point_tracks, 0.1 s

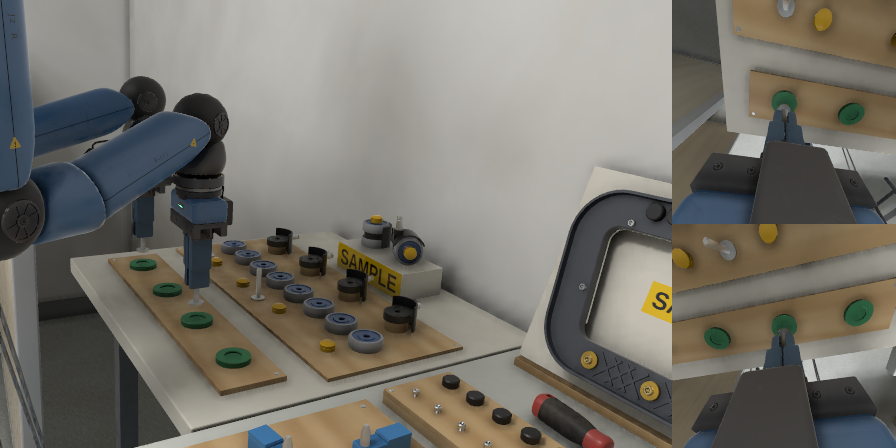R -199 77 972, -7 96 26, 53 26 -81, 6. L -336 9 1181, -7 96 27, 52 26 -81, 7. Base. Camera 417, 7 -96 -27
0: (197.6, 195.0, 0.940)
1: (192.8, 273.7, 0.982)
2: (199.4, 279.7, 0.961)
10: (141.7, 160.0, 1.149)
11: (144.2, 230.1, 1.170)
12: (139.7, 226.0, 1.192)
base: (0.000, 0.000, 0.000)

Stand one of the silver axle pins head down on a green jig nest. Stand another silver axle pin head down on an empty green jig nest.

0: (198.3, 201.6, 0.943)
1: (194.3, 280.5, 0.982)
2: (199.3, 285.1, 0.966)
10: (141.8, 165.3, 1.152)
11: (143.7, 234.7, 1.175)
12: (140.2, 231.5, 1.192)
